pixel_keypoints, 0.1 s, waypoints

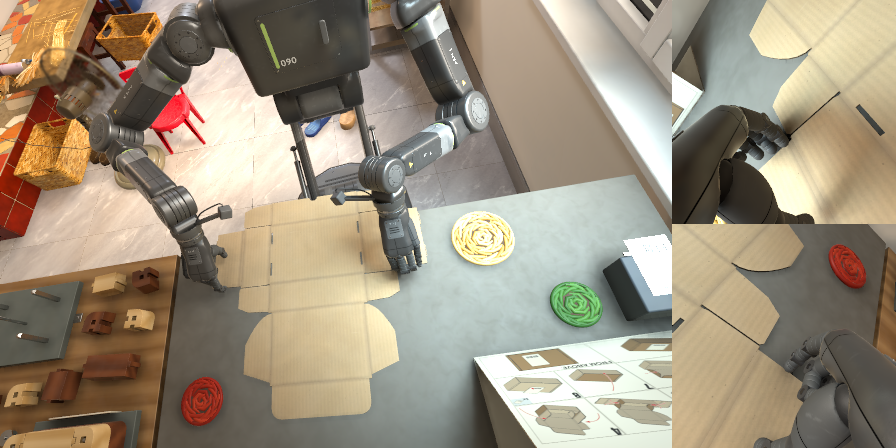R -284 119 892, 16 31 94, 9 94 -33, 47, tips 15 4 124, 16 90 124, 6 43 74, -10 40 66, -21 39 59. L 148 60 834, 33 29 90, -8 -94 33, 70, tips 15 -4 124, 21 -89 126, 4 -89 125, -12 -90 121, -27 -91 108. Base. Camera 802, -17 -46 -87

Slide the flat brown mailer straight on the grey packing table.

R359550507384548505384582509t500500500i500498500m500500500r500500500l500500501 L546504518553500515560548519t500500500i500501500m500500500r500500500l500499500 B500500500
